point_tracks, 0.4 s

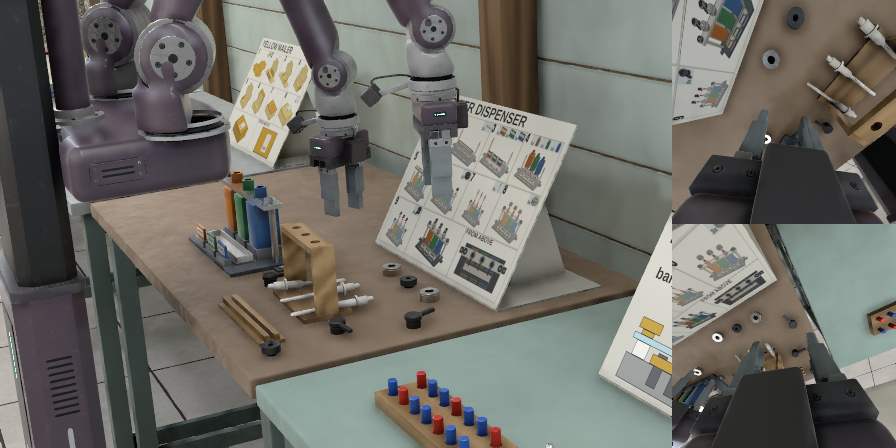R 147 -61 1618, 7 96 27, 8 27 -96, 62. L 13 -32 1879, 7 96 28, -73 24 -64, 44. Base. Camera 615, -7 -96 -28
0: (432.4, 98.8, 1.585)
1: (431.8, 174.5, 1.657)
2: (441.5, 187.6, 1.579)
10: (337.9, 133.6, 1.845)
11: (329.0, 208.1, 1.859)
12: (356.4, 199.3, 1.900)
base: (0.000, 0.000, 0.000)

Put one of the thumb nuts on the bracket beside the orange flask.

0: (432.4, 98.7, 1.585)
1: (431.7, 174.5, 1.657)
2: (441.4, 187.6, 1.579)
10: (379.1, 163.8, 1.792)
11: (372.0, 240.7, 1.802)
12: (395.9, 230.2, 1.848)
